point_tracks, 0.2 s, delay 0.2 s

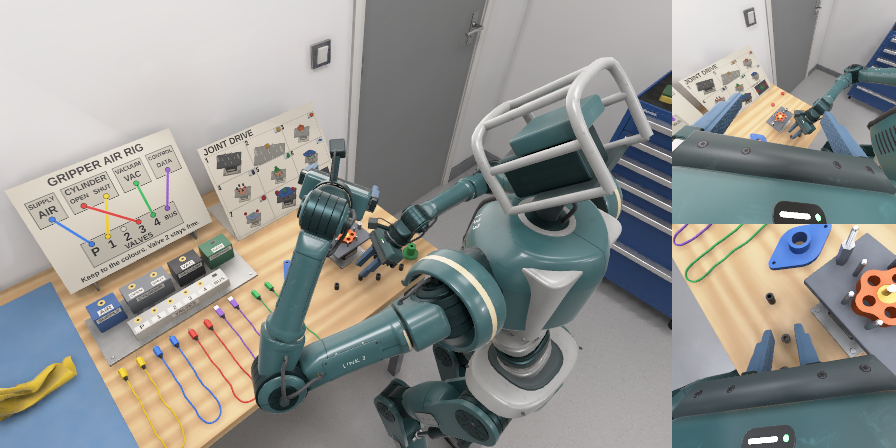R 75 123 1240, -64 65 41, -27 -69 67, 29. L 14 -81 828, 15 -32 93, 94 35 -3, 110. Base. Camera 1818, 2 -70 -71
0: (391.1, 239.6, 1.190)
1: (364.4, 273.4, 1.223)
2: (359.0, 260.1, 1.256)
10: (332.5, 197.1, 0.716)
11: (375.1, 192.0, 0.826)
12: (310.4, 167.8, 0.830)
base: (0.000, 0.000, 0.000)

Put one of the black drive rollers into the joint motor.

0: (390.1, 243.0, 1.198)
1: (363.7, 276.6, 1.231)
2: (358.3, 263.3, 1.264)
10: (332.5, 197.0, 0.716)
11: (375.1, 191.9, 0.826)
12: (310.3, 167.7, 0.830)
